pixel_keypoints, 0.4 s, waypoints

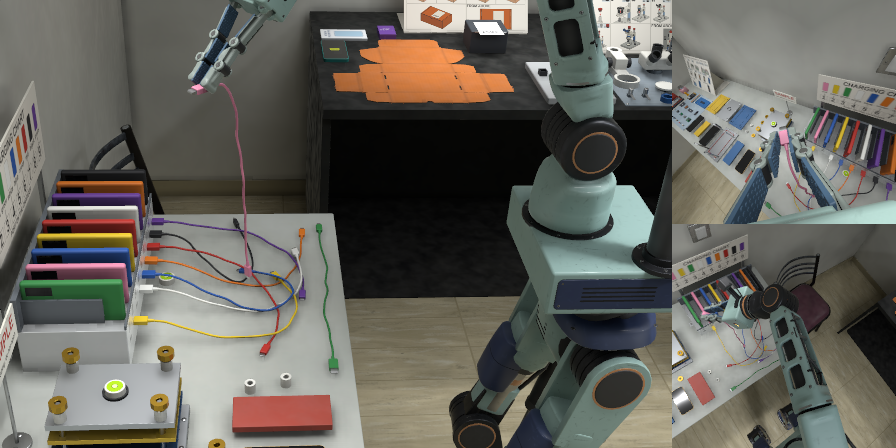R -189 -219 1362, -52 85 -7, -72 -39 58, 15. Base. Camera 1041, 4 -85 -53

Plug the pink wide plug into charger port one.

R398133567376233601371227596 B500500500
